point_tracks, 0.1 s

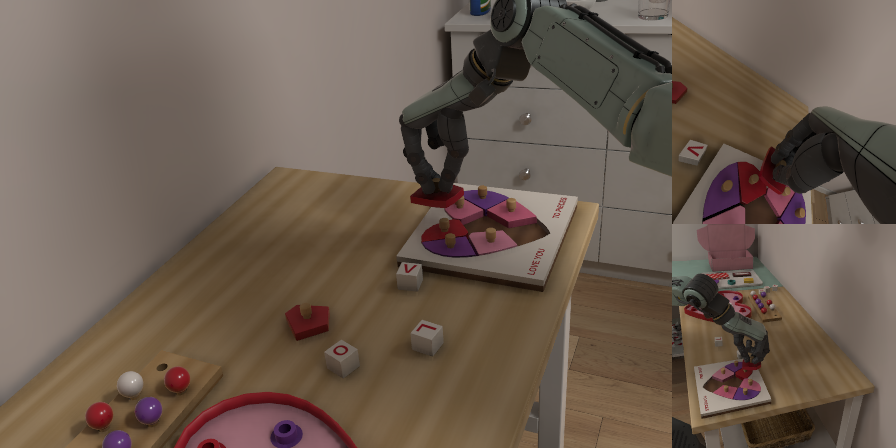R 143 -63 998, 12 85 51, -79 -23 57, 2, tips 19 44 149, 32 64 151, 8 67 150, -13 51 68. Base. Camera 561, -13 -85 -51
0: (432.0, 98.2, 0.936)
1: (443.1, 179.7, 0.991)
2: (429.6, 176.7, 1.004)
3: (0.019, 0.044, 0.149)
4: (0.032, 0.064, 0.151)
5: (0.008, 0.067, 0.150)
6: (-0.013, 0.051, 0.068)
base: (0.000, 0.000, 0.000)

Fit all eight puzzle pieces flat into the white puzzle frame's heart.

0: (453.2, 99.2, 0.926)
1: (463.8, 180.7, 0.983)
2: (449.8, 179.5, 0.991)
3: (0.020, 0.053, 0.147)
4: (0.030, 0.058, 0.149)
5: (0.008, 0.062, 0.148)
6: (-0.013, 0.050, 0.068)
